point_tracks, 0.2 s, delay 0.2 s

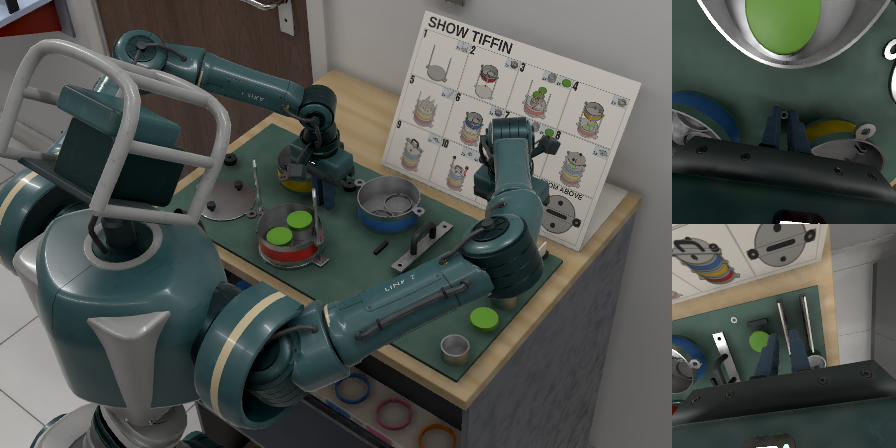R 289 7 1574, 15 64 76, 77 40 -49, 16. L -20 -43 1755, 5 73 68, -77 -40 49, 10. Base. Camera 1177, -6 -73 -68
0: (509.9, 177.8, 1.484)
1: (501.8, 222.7, 1.583)
2: (520.5, 231.4, 1.565)
10: (319.8, 147.9, 1.673)
11: (317.8, 196.1, 1.762)
12: (330.5, 202.6, 1.747)
base: (0.000, 0.000, 0.000)

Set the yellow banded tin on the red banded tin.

0: (510.0, 177.8, 1.484)
1: (501.8, 222.7, 1.583)
2: (520.5, 231.4, 1.566)
10: (319.4, 147.9, 1.673)
11: (315.2, 194.9, 1.765)
12: (332.5, 203.7, 1.745)
